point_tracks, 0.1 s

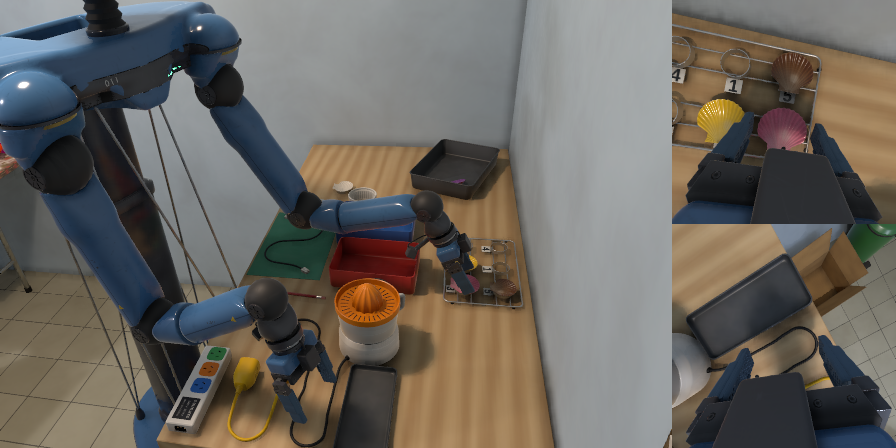R -42 324 1006, 35 86 36, -51 50 -70, 94. L 324 130 1315, 51 76 40, -19 55 -81, 82. Base. Camera 1700, -7 -83 -55
0: (288.5, 344.8, 0.963)
1: (328.6, 373.5, 1.046)
2: (295.9, 417.2, 0.966)
10: (445.1, 239.4, 1.268)
11: (466.3, 289.3, 1.273)
12: (465.9, 263.1, 1.357)
base: (0.000, 0.000, 0.000)

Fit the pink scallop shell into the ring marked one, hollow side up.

0: (288.3, 344.7, 0.963)
1: (328.5, 373.4, 1.046)
2: (295.8, 417.2, 0.966)
10: (444.5, 244.1, 1.276)
11: (465.6, 292.1, 1.287)
12: (465.3, 268.9, 1.360)
